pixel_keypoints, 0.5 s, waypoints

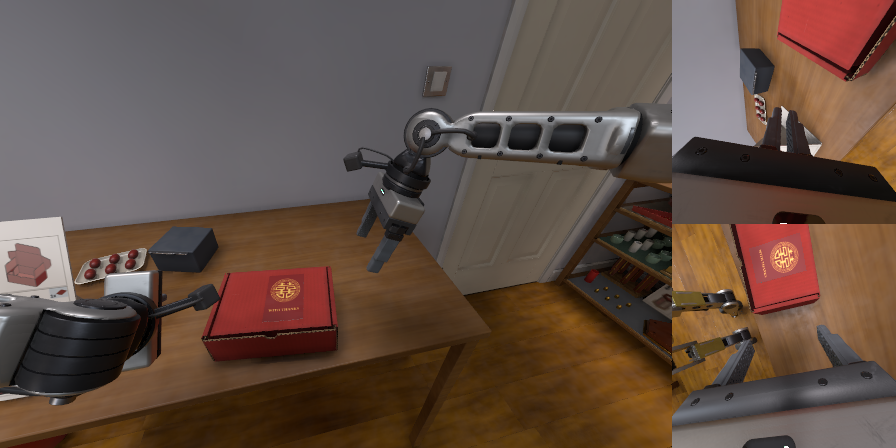R 59 41 453, -35 80 49, -10 -55 83, 88. L -285 129 403, -36 14 92, 7 99 -13, 9. Base. Head -14 34. Camera 493, 0 -83 -56

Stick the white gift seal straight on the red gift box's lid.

R563446501538563501526507501 L237575382285613406287526426 B500500500
